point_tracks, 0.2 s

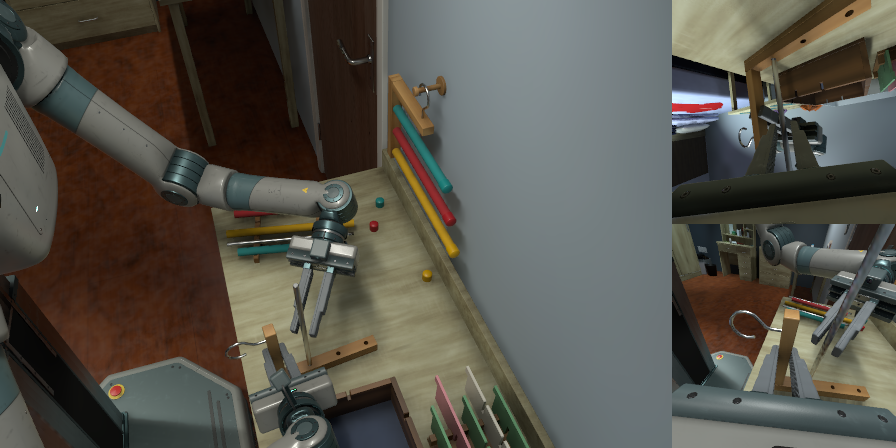R -110 237 1034, -30 -31 90, 93 -30 20, 19. L -57 187 1024, -24 89 -38, 96 16 -22, 24. Base. Camera 1029, -6 -67 -74
0: (289.4, 390.9, 0.926)
1: (264.2, 357.0, 1.030)
2: (284.8, 349.4, 1.038)
10: (319.8, 265.5, 1.069)
11: (314.8, 329.4, 1.019)
12: (291.8, 324.5, 1.028)
base: (0.000, 0.000, 0.000)

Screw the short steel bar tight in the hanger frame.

0: (289.4, 391.2, 0.926)
1: (269.3, 355.6, 1.032)
2: (279.8, 351.7, 1.037)
10: (318.5, 262.7, 1.061)
11: (315.1, 327.8, 1.016)
12: (291.8, 323.2, 1.025)
